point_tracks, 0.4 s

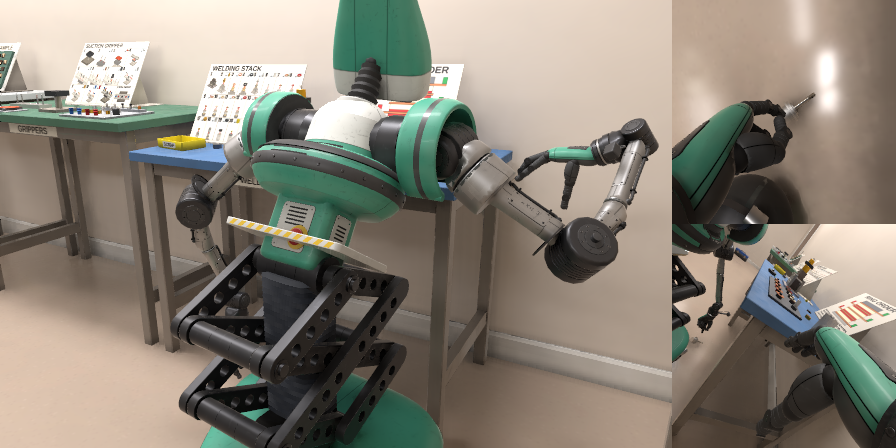R 470 -77 1243, -33 79 52, -72 -57 40, 96, tips 15 -12 123, 21 106 124, 4 106 125, -13 107 122, -28 104 102. L -247 427 1640, 64 75 18, 77 -63 -10, 0, tips 33 -78 95, 29 -110 121, 5 -40 64, -9 -38 58, -22 -38 54. Base. Camera 1049, -1 -95 -30
0: (570.5, 143.7, 1.181)
1: (563.7, 203.2, 1.220)
2: (519.4, 175.6, 1.266)
3: (0.015, -0.012, 0.123)
4: (0.021, 0.106, 0.124)
5: (0.004, 0.106, 0.125)
6: (-0.013, 0.107, 0.122)
7: (-0.028, 0.104, 0.102)
10: (226.3, 336.4, 1.619)
11: (255.5, 362.8, 1.639)
12: (250.5, 366.8, 1.641)
13: (0.033, -0.078, 0.095)
14: (0.029, -0.110, 0.121)
15: (0.005, -0.040, 0.064)
16: (-0.009, -0.038, 0.058)
17: (-0.022, -0.038, 0.054)
base: (0.000, 0.000, 0.000)

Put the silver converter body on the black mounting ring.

0: (570.4, 143.8, 1.181)
1: (563.7, 203.2, 1.221)
2: (519.3, 175.6, 1.267)
10: (229.0, 343.5, 1.638)
11: (257.2, 370.5, 1.656)
12: (252.2, 374.2, 1.659)
